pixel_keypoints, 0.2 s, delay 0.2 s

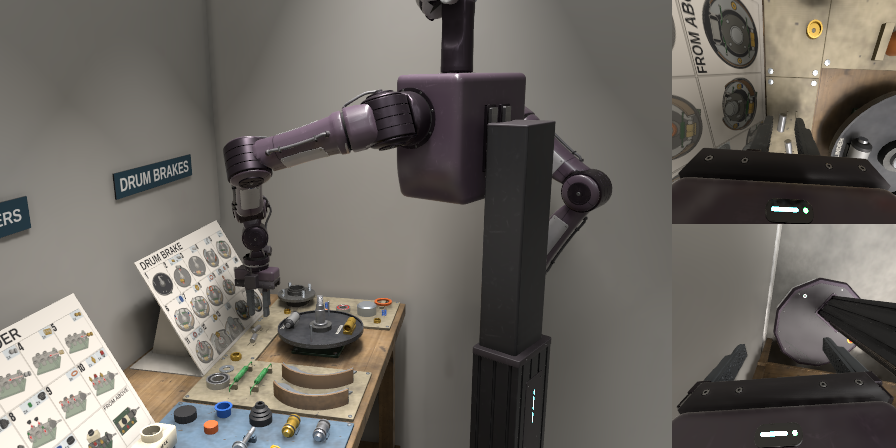R 462 390 1639, 3 97 24, 3 24 -97, 110. L -205 233 1572, 2 97 23, 95 5 -29, 31. Base. Camera 1502, -2 -97 -24

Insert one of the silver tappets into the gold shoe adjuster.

R666648500 L420580503431646503415642505
